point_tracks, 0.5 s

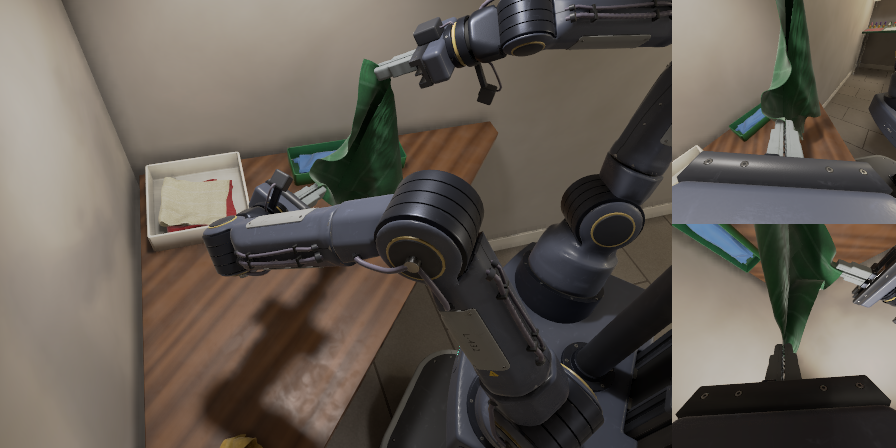R 78 -249 774, -78 9 61, -38 72 -59, 2. L -34 -57 849, 51 -40 77, 77 62 -19, 2. Base. Camera 889, 4 -62 -78
0: (452.3, 46.0, 0.700)
1: (385.4, 66.3, 0.780)
2: (381.1, 73.3, 0.767)
10: (275.1, 217.0, 0.757)
11: (320.3, 194.7, 0.847)
12: (311.1, 187.3, 0.851)
base: (0.000, 0.000, 0.000)

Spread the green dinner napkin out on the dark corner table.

0: (449.2, 53.9, 0.707)
1: (384.9, 74.4, 0.791)
2: (380.1, 82.0, 0.777)
10: (274.3, 200.6, 0.689)
11: (313.4, 191.7, 0.796)
12: (304.4, 181.2, 0.798)
